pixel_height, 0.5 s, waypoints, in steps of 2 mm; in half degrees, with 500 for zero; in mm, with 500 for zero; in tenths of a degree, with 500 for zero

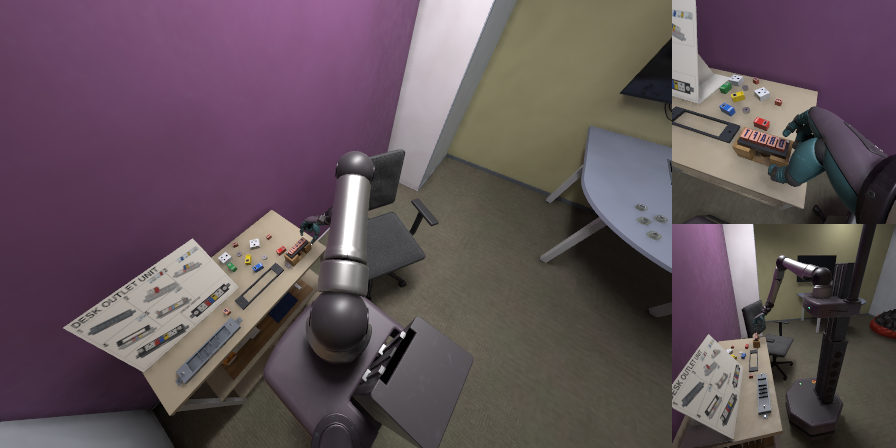R -132 867 578, -33 85 -40, -77 0 64, 33, tips 15 14 124, 15 81 126, 6 43 74, -10 41 66, -21 39 60. Base. Camera 1775, 0 80 60, 100 0 0

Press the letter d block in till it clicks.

R315227484500500500499t500500500i500499500m500500500r500500500l500500500
